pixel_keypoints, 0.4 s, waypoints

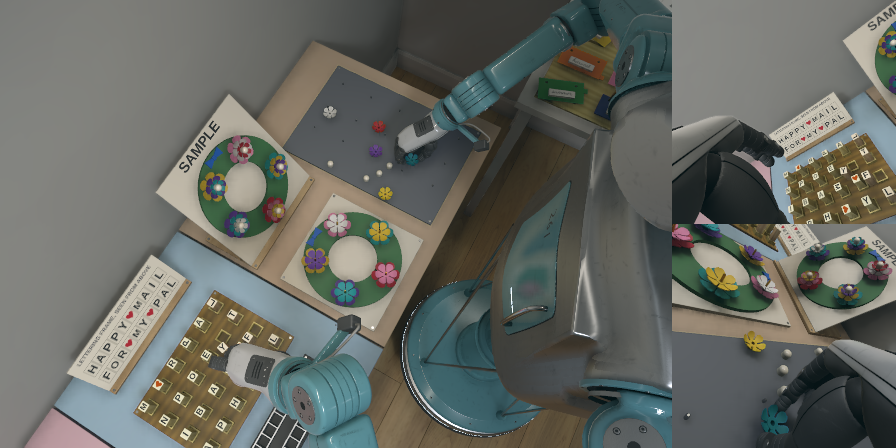R 167 -144 1184, 2 35 94, -98 18 -4, 13, tips 15 26 124, 15 65 125, 7 44 72. L -100 208 766, 2 34 94, 97 23 -11, 96, tips 15 12 123, 21 -106 124, 4 -106 125. Base. Camera 1092, -2 -34 -94

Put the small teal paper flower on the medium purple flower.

R563377452563417457552421457t500503500i500498500m500500499 L416702500
